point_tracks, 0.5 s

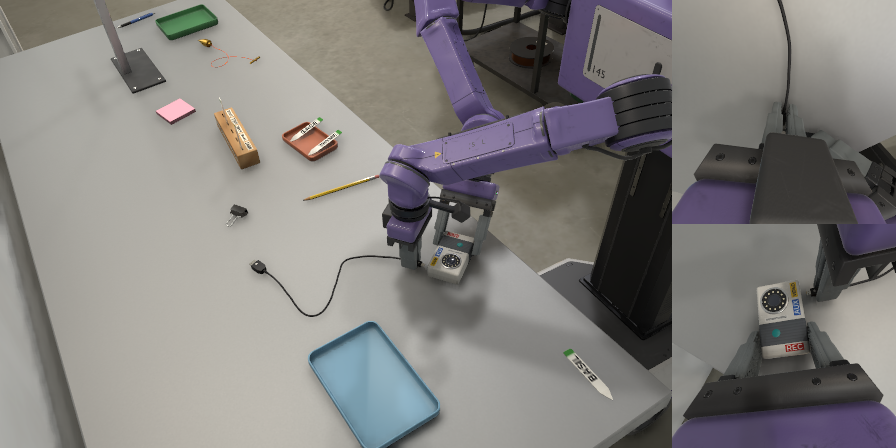R 227 36 1133, -21 97 11, -89 -24 38, 64. L 138 64 1121, 10 71 70, 44 -66 61, 10. Camera 862, -11 -71 -70
0: (471.6, 179.5, 1.121)
1: (478.4, 248.1, 1.118)
2: (434.9, 236.9, 1.149)
10: (408.6, 210.3, 1.037)
11: (412.8, 251.9, 1.130)
12: (406.9, 263.1, 1.112)

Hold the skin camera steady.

0: (471.6, 179.6, 1.121)
1: (475.9, 247.6, 1.119)
2: (437.2, 237.6, 1.148)
10: (411.9, 210.7, 1.037)
11: (414.8, 254.3, 1.126)
12: (410.9, 261.8, 1.114)
